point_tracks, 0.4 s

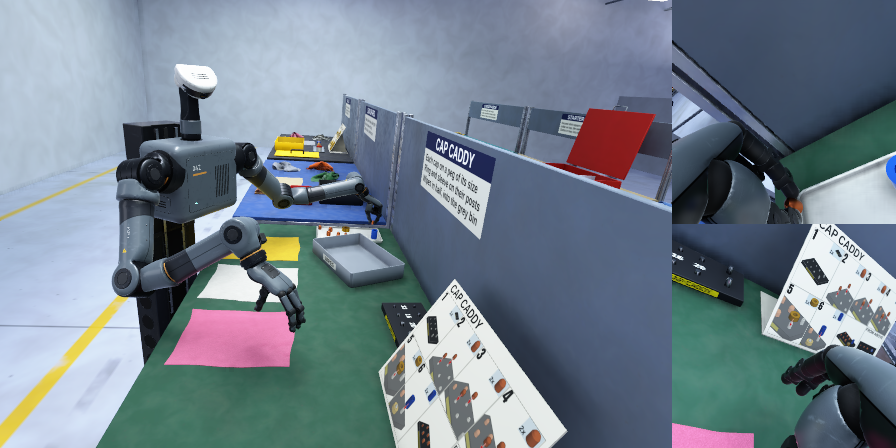R -140 219 971, -6 94 33, 90 19 -38, 96, tips 17 -13 122, 29 106 123, 6 107 125, -18 107 121. L 179 -18 1926, -6 94 34, -96 5 -29, 0, tips 16 -34 123, 24 -57 125, 6 -45 64, -13 -42 57. Base. Camera 665, 6 -94 -33
0: (278.5, 268.0, 0.931)
1: (258.0, 305.9, 0.993)
2: (298.3, 319.2, 0.949)
3: (0.017, -0.013, 0.122)
4: (0.029, 0.106, 0.123)
5: (0.006, 0.107, 0.125)
6: (-0.018, 0.107, 0.121)
10: (374.2, 195.4, 1.885)
11: (370.0, 219.4, 1.923)
12: (373.9, 219.2, 1.928)
13: (0.016, -0.034, 0.123)
14: (0.024, -0.057, 0.125)
15: (0.006, -0.045, 0.064)
16: (-0.013, -0.042, 0.057)
base: (0.000, 0.000, 0.000)

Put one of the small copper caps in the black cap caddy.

0: (278.4, 268.1, 0.931)
1: (258.0, 306.0, 0.993)
2: (298.3, 319.3, 0.949)
10: (373.9, 187.2, 1.836)
11: (369.4, 212.0, 1.873)
12: (373.4, 211.8, 1.879)
13: (0.018, -0.044, 0.120)
14: (0.023, -0.046, 0.121)
16: (-0.013, -0.043, 0.057)
